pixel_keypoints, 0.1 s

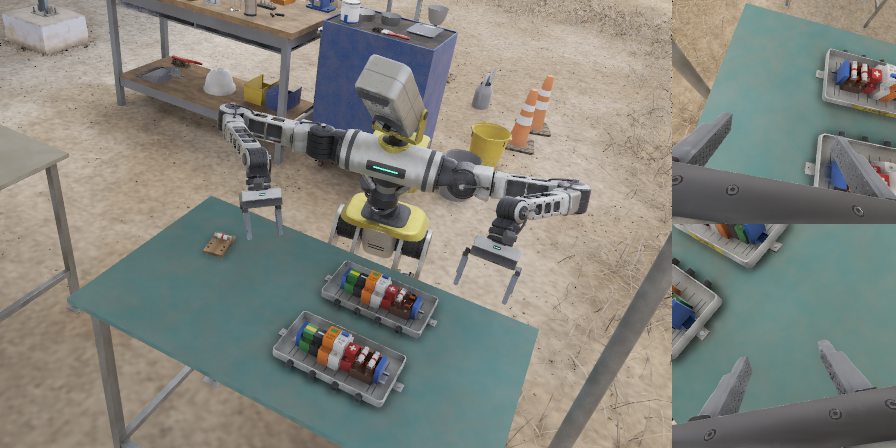R -198 26 1581, 12 99 2, -93 12 -35, 75. L 350 159 1380, -38 92 -5, -89 -35 30, 110. Base. Camera 1067, 12 -81 -58

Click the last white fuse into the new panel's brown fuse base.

R413436516432499512398500519 L661528500617581500669612500 B500500500
